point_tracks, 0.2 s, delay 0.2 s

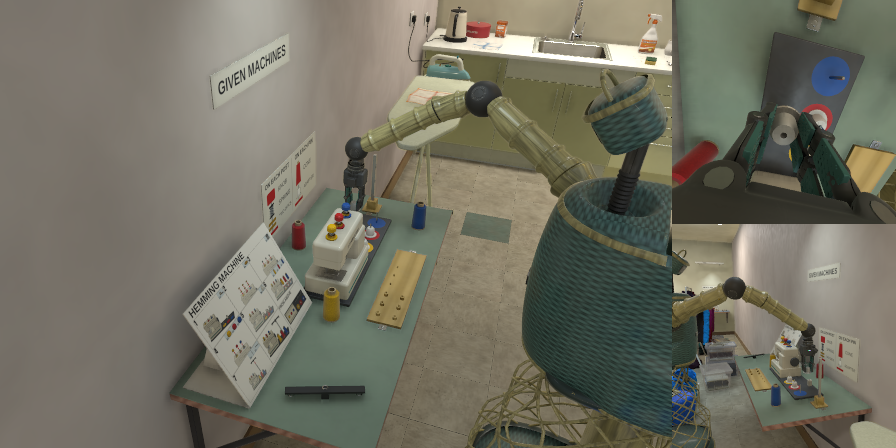R 71 -80 2102, -2 85 53, 92 22 -32, 30. Base. Camera 1933, 2 -84 -54
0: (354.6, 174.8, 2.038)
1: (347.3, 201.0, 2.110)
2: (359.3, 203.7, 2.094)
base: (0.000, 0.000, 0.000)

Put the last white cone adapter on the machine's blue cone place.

0: (364.2, 176.0, 2.061)
1: (360.5, 202.4, 2.130)
2: (364.6, 204.1, 2.120)
